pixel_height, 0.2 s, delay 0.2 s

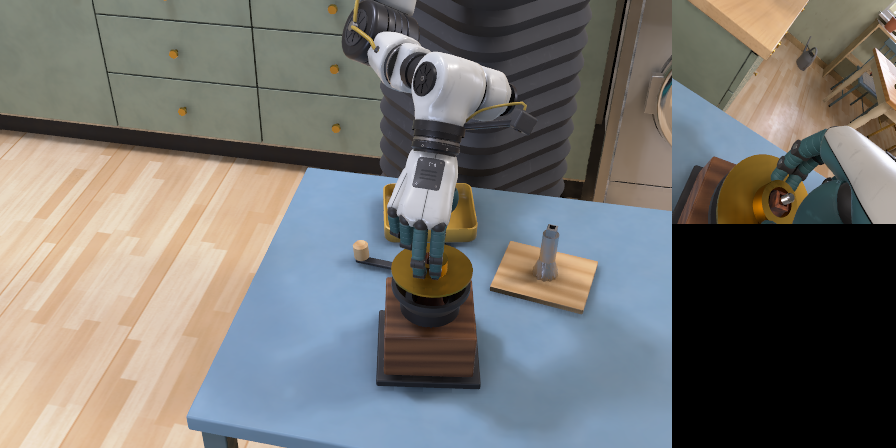R 106 731 870, 0 100 0, -31 0 -95, 32, tips 15 22 125, 24 69 125, 6 69 126, -10 40 60, -21 40 54. Base. Camera 902, -2 61 79, 100 3 0

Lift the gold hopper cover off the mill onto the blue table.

R426220231500499500485t501522494i498491498m500488496r500501497l500502497 B500500500
